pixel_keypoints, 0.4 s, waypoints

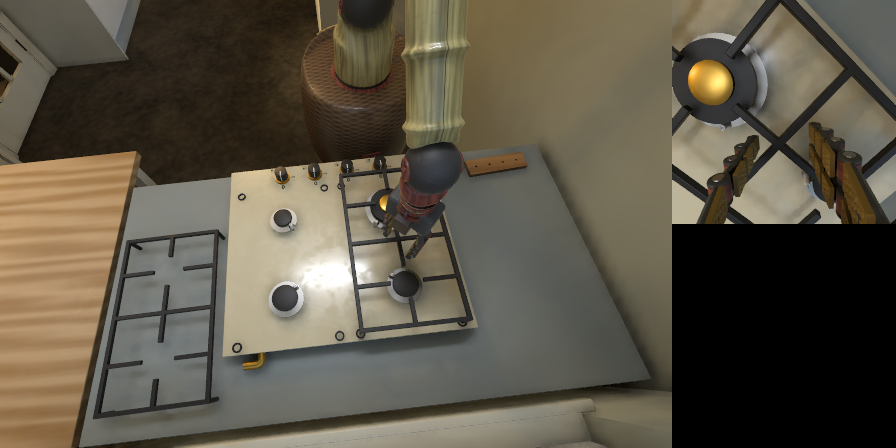R 147 35 686, 3 42 90, 78 56 -29, 59. Base. Camera 747, -4 -42 -91

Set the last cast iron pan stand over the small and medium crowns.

R573482480549504483578533483 B500500500
